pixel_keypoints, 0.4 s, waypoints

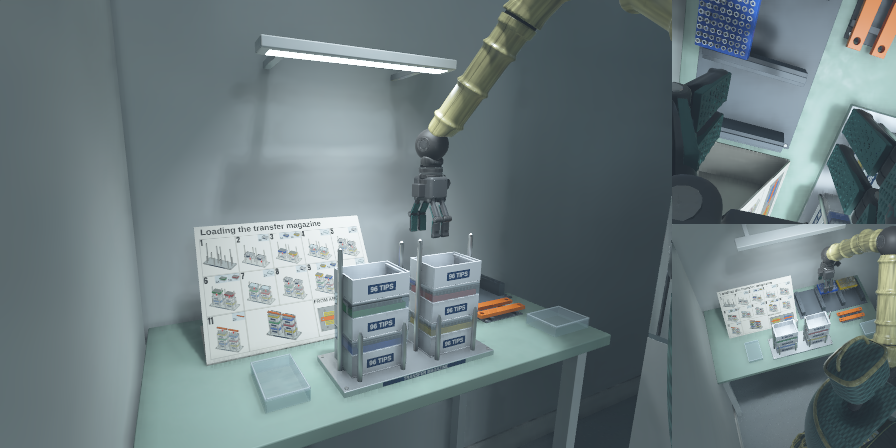R 256 17 1013, 1 98 18, 40 17 -90, 85. Base. Camera 423, 0 -98 -18

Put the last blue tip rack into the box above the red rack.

R586492618575542611596555622 B500500500
